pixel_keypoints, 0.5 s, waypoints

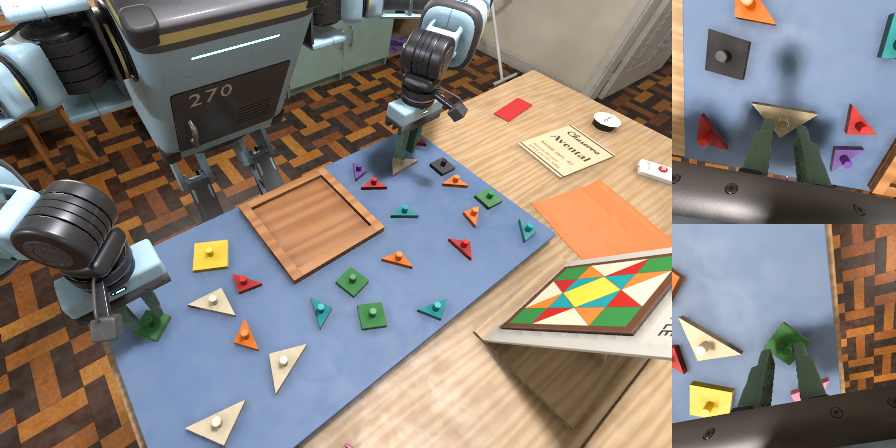R -280 132 528, -4 63 78, -80 45 -41, 22. L 151 -162 785, -4 63 77, -80 44 -41, 22. Base. Camera 578, 4 -63 -78

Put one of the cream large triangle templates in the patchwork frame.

R272569500 L577330528559405525572394524 B500500500
